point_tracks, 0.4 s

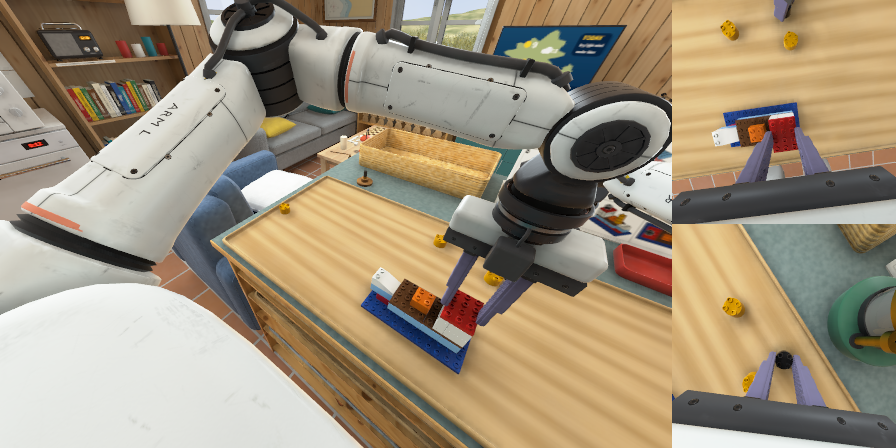R 389 75 531, -4 62 78, 98 -13 15, 30. L 199 124 343, 0 76 66, 78 41 -47, 40. Base. Camera 432, 0 -76 -65
0: (537.0, 223.1, 0.437)
1: (490.0, 256.1, 0.527)
2: (508.3, 252.8, 0.535)
10: (503.3, 251.5, 0.264)
11: (486.6, 316.1, 0.328)
12: (444.8, 293.2, 0.357)
base: (0.000, 0.000, 0.000)

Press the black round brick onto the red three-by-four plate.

0: (537.0, 223.2, 0.437)
1: (492.6, 255.7, 0.528)
2: (505.7, 253.4, 0.534)
10: (504.4, 251.1, 0.263)
11: (490.5, 318.1, 0.326)
12: (441.8, 291.1, 0.359)
